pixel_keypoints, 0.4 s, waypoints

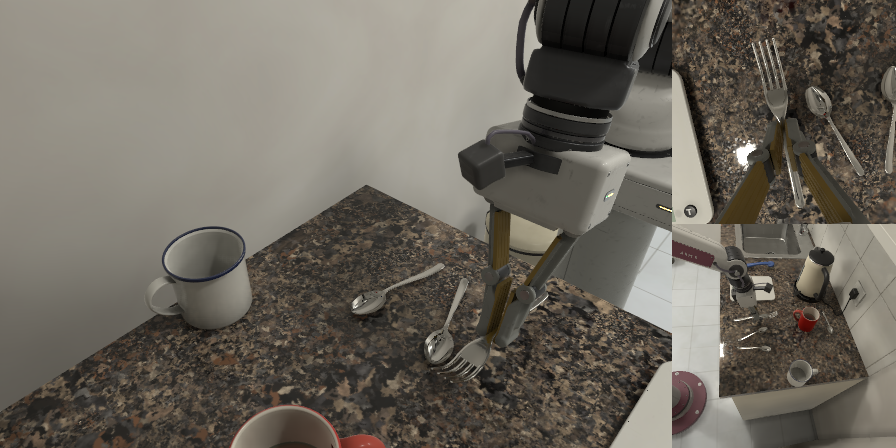R 153 91 499, -12 89 44, -71 -39 59, 6. Camera 444, -4 -79 -61

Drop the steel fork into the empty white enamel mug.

R576335469516538382501522381
